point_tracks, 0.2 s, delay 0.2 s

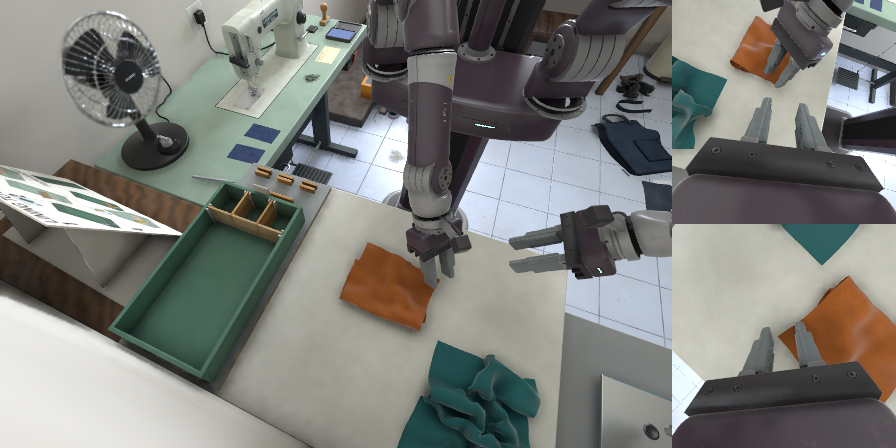R 207 103 665, 24 83 50, -87 42 -27, 33. L 318 53 573, -66 24 71, 25 -82 51, 35. Base. Camera 657, -4 -54 -84
0: (432.3, 224.8, 0.605)
1: (448.1, 268.1, 0.672)
2: (427.6, 280.1, 0.658)
10: (604.1, 239.0, 0.488)
11: (517.8, 240.0, 0.587)
12: (518.9, 267.6, 0.559)
base: (0.000, 0.000, 0.000)

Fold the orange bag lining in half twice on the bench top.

0: (430.6, 230.2, 0.620)
1: (446.1, 272.0, 0.688)
2: (426.2, 283.9, 0.673)
10: (604.2, 239.0, 0.488)
11: (517.8, 240.0, 0.587)
12: (519.0, 267.6, 0.559)
